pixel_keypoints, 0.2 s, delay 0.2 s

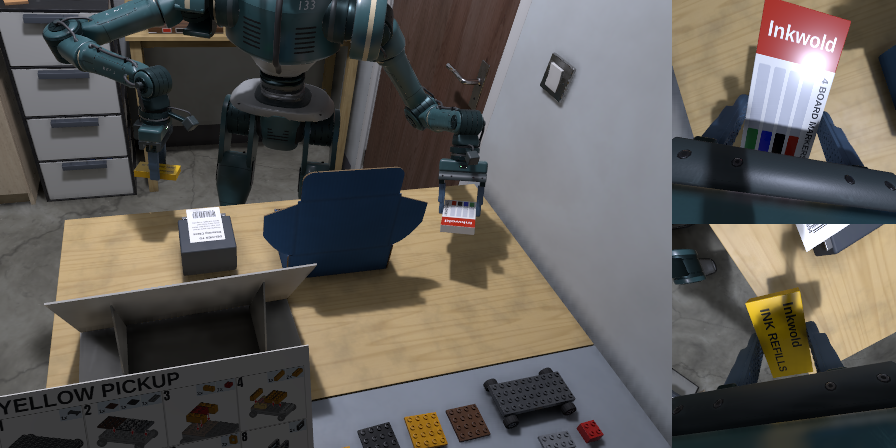R -415 -128 1262, -13 84 53, 2 54 -84, 48. L 301 -34 1316, -4 98 19, -97 -9 23, 76. Base. Camera 926, 12 -74 -66

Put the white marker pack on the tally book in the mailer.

R323343501329407497323423506 L603379534583449530614453517
